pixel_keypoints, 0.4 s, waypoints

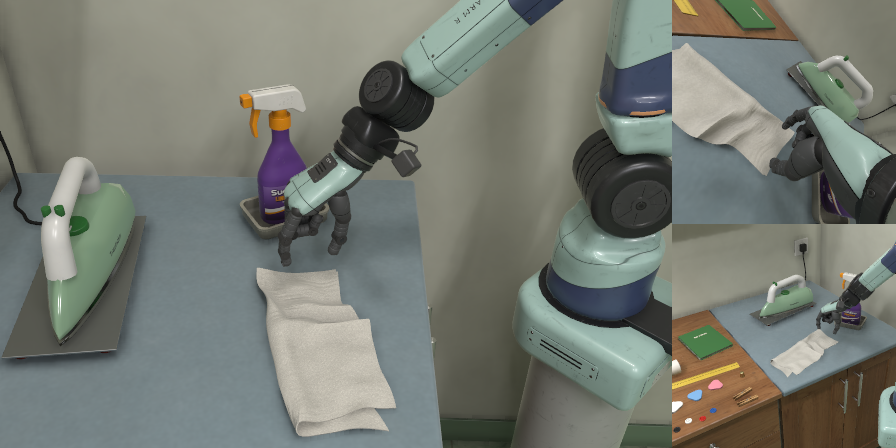R -28 35 950, -2 82 57, -94 18 -28, 30, tips 16 23 125, 21 92 125, 7 43 74, -10 40 66, -21 39 60. Camera 635, 0 -82 -57

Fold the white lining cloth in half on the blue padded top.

R504482413517584429490611410t500500500i500500500m500500500r500500501l500500500
